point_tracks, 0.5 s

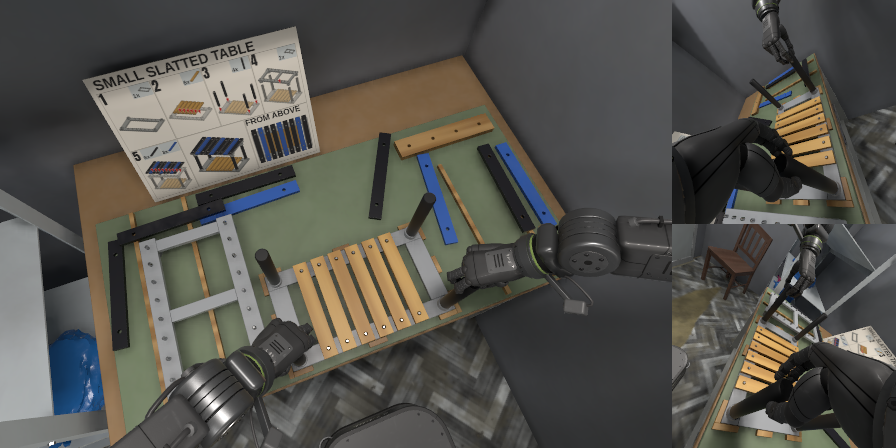R 231 104 660, 0 39 92, -100 1 -1, 26, tips 13 19 104, 21 57 106, 4 57 105, -8 35 48, -18 35 43. L -68 206 613, -3 39 92, -66 68 -31, 26, tips 13 -20 104, 20 -58 105, 6 -59 105, -8 -34 54, -18 -33 48. Base. Camera 847, 2 -38 -92
0: (497.3, 263.5, 0.549)
1: (483.1, 283.7, 0.660)
2: (456.5, 284.0, 0.659)
3: (0.013, 0.019, 0.104)
4: (0.021, 0.057, 0.106)
5: (0.004, 0.057, 0.105)
6: (-0.008, 0.035, 0.048)
7: (-0.018, 0.035, 0.043)
10: (285.6, 345.0, 0.502)
11: (282.3, 364.3, 0.605)
12: (302.5, 341.4, 0.620)
13: (0.013, -0.020, 0.104)
14: (0.020, -0.058, 0.105)
15: (0.006, -0.059, 0.105)
16: (-0.008, -0.034, 0.054)
17: (-0.018, -0.033, 0.048)
base: (0.000, 0.000, 0.000)

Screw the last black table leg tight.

0: (498.8, 265.2, 0.547)
1: (476.6, 274.8, 0.665)
2: (463.6, 296.5, 0.650)
4: (0.020, 0.059, 0.105)
5: (0.005, 0.058, 0.105)
6: (-0.008, 0.033, 0.055)
7: (-0.017, 0.033, 0.049)
10: (284.1, 345.1, 0.501)
11: (294.7, 367.1, 0.603)
12: (289.8, 337.1, 0.621)
13: (0.013, -0.019, 0.104)
16: (-0.009, -0.034, 0.055)
17: (-0.018, -0.034, 0.049)
